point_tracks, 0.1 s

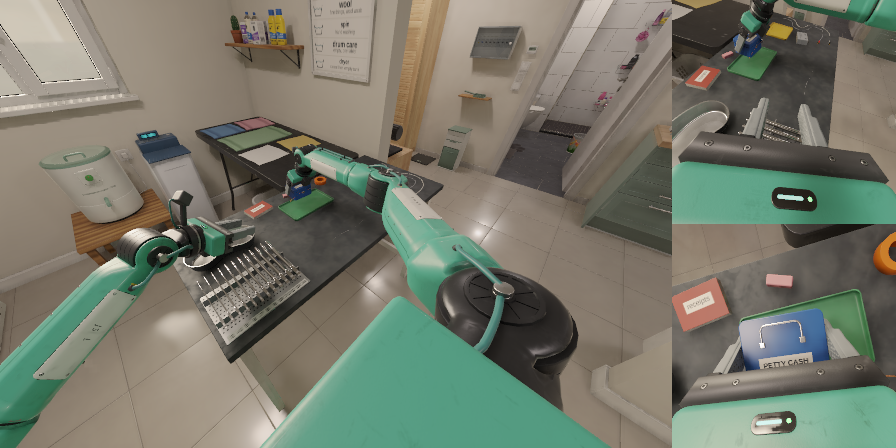R -170 -158 994, -32 44 84, 76 -42 50, 90. L -243 8 589, 47 -19 86, 85 36 -39, 40. Camera 614, 0 -76 -65
0: (301.8, 170.2, 0.893)
1: (285.8, 191.7, 0.966)
2: (306.7, 183.4, 1.021)
10: (196.6, 237.3, 0.486)
11: (250.6, 230.2, 0.577)
12: (234.8, 221.9, 0.600)

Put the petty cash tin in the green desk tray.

0: (302.0, 173.4, 0.902)
1: (287.6, 193.8, 0.979)
2: (305.6, 186.5, 1.027)
